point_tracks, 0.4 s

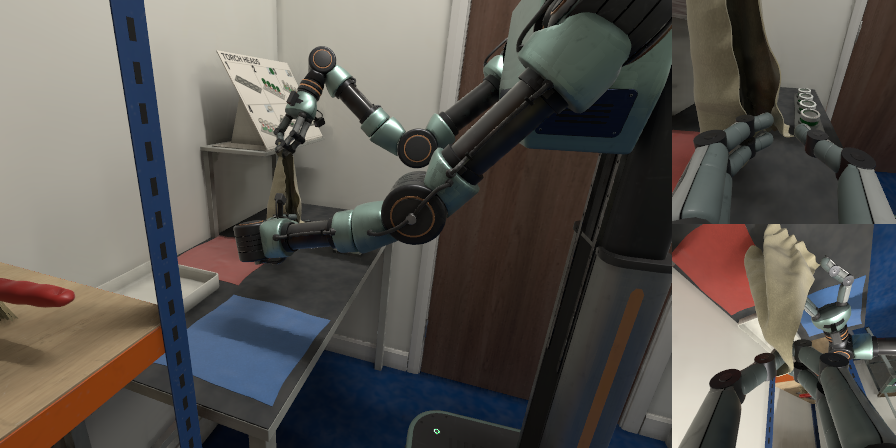R -133 -186 896, -41 91 -7, 73 28 -63, 0, tips 0 -5 144, 12 1 146, -12 0 146. L -93 -3 920, 28 -15 95, 96 12 -26, 22, tips 0 20 145, 12 -19 146, -12 -19 146. Base. Camera 1216, 3 -94 -34
0: (301.8, 104.9, 0.904)
1: (278.9, 147.2, 0.902)
2: (284.0, 148.4, 0.890)
3: (0.000, -0.005, 0.144)
4: (0.012, 0.001, 0.146)
5: (-0.012, 0.000, 0.146)
10: (278.6, 229.8, 0.806)
11: (306.3, 222.8, 0.915)
12: (291.0, 220.8, 0.926)
13: (0.000, 0.020, 0.145)
14: (0.012, -0.019, 0.146)
15: (-0.012, -0.019, 0.146)
base: (0.000, 0.000, 0.000)

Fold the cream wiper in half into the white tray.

0: (301.7, 104.9, 0.904)
1: (278.8, 147.2, 0.902)
2: (283.9, 148.5, 0.890)
3: (0.000, 0.022, 0.127)
4: (0.012, -0.022, 0.132)
5: (-0.012, -0.023, 0.132)
10: (278.9, 228.8, 0.806)
11: (306.6, 222.0, 0.914)
12: (291.1, 220.0, 0.925)
13: (0.000, 0.020, 0.146)
